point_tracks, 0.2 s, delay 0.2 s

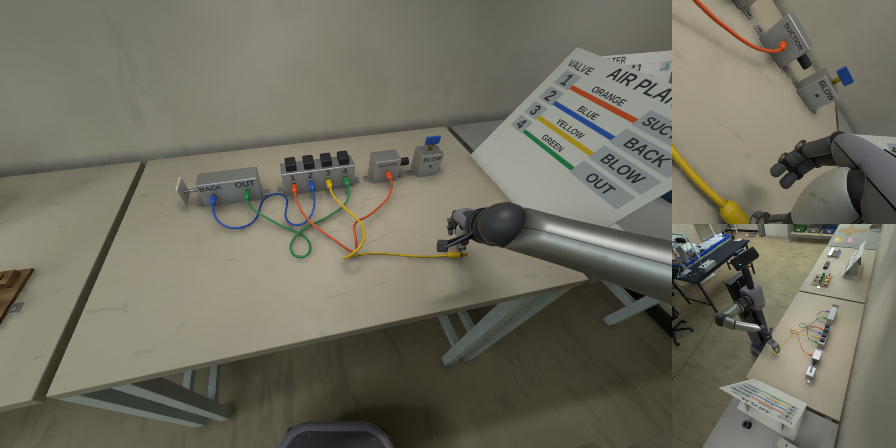R 277 35 607, 15 62 77, 3 -78 62, 32, tips 13 17 104, 20 62 105, 5 62 105, -8 33 56. Base. Head 0 49. Camera 1386, 0 -66 -75
0: (468.1, 202.9, 0.514)
1: (458.7, 247.7, 0.591)
2: (453.0, 229.2, 0.623)
3: (0.013, 0.017, 0.104)
4: (0.020, 0.062, 0.105)
5: (0.005, 0.062, 0.105)
6: (-0.008, 0.033, 0.056)
base: (0.000, 0.000, 0.000)
head: (0.002, 0.850)

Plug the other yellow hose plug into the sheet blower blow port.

0: (463.7, 211.8, 0.522)
1: (454.9, 254.9, 0.598)
2: (449.5, 236.3, 0.630)
3: (0.013, 0.018, 0.104)
4: (0.020, 0.061, 0.105)
5: (0.005, 0.061, 0.105)
base: (0.000, 0.000, -0.001)
head: (0.003, 0.850)
